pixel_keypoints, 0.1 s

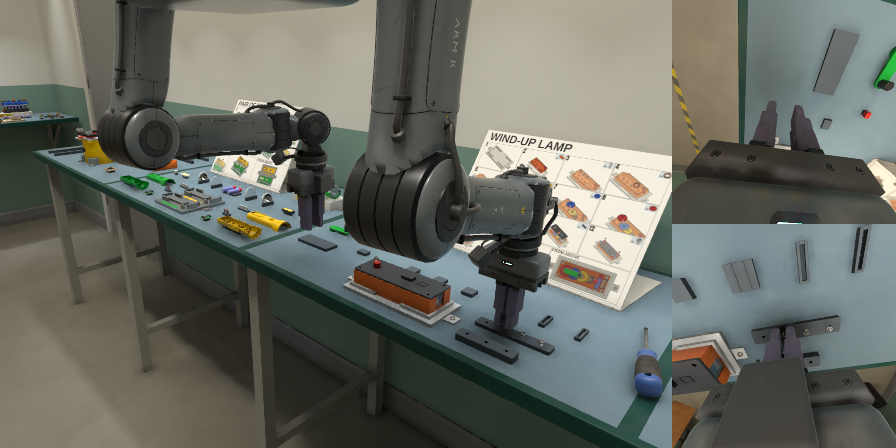R 284 157 805, -1 94 34, 71 24 -66, 8. L -53 -4 1059, 0 94 34, 70 -24 68, 23. Base. Camera 1245, 0 -94 -34

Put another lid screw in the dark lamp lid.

R670525502656621499667627506
